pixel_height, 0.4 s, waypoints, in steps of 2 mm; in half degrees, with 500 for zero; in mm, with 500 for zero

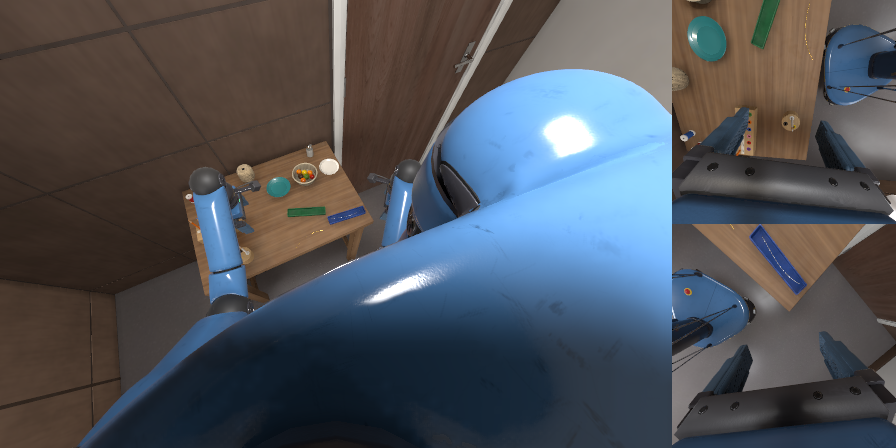R 187 730 408, -7 99 10, 22 -9 97, 94. L -304 679 334, 4 100 8, 31 6 -95, 94. Camera 1734, 0 91 41, 100 0 0

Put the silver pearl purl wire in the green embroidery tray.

R380203498499494499460 L245216527
